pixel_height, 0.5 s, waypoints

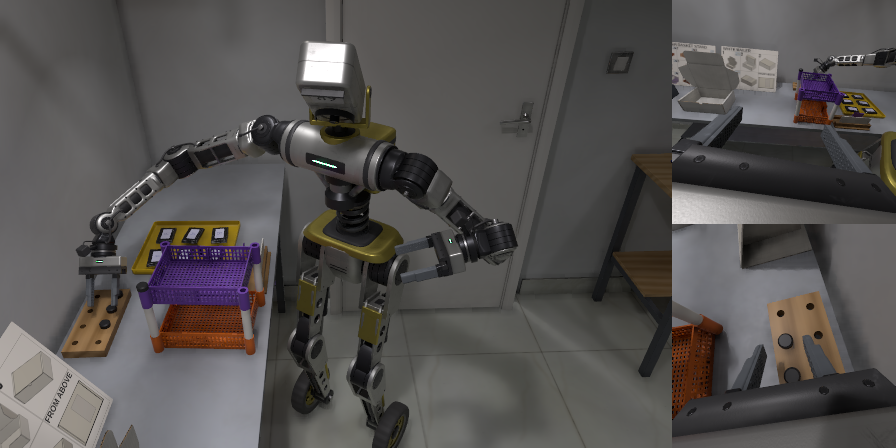R -630 983 1086, 2 76 -64, -100 0 -3, 51. L 141 725 920, -96 27 -4, 0 14 99, 110. Base. Camera 1070, 0 56 83, 100 1 0

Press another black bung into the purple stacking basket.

R103320042500500500500 L403262345
